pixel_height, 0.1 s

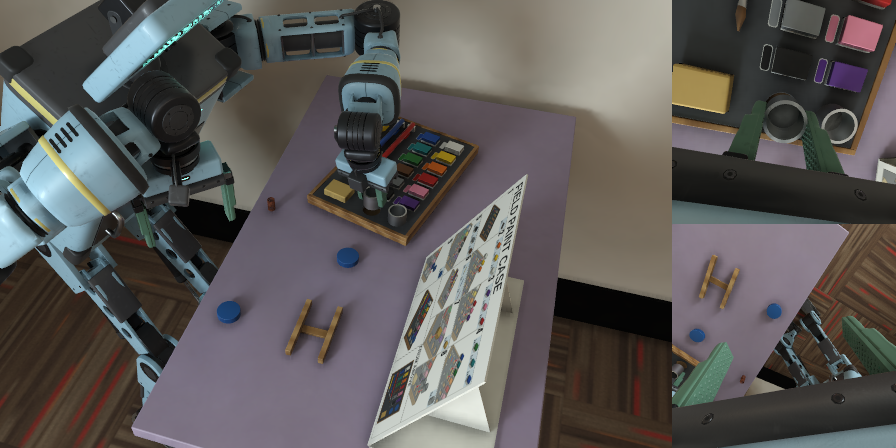R -218 735 723, 0 100 0, -90 0 -44, 110. L 66 1002 1060, 15 97 20, 84 -2 -54, 36. Base. Camera 1060, -1 71 70, 100 1 0

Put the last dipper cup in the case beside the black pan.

R189222325 L370196054495500492490
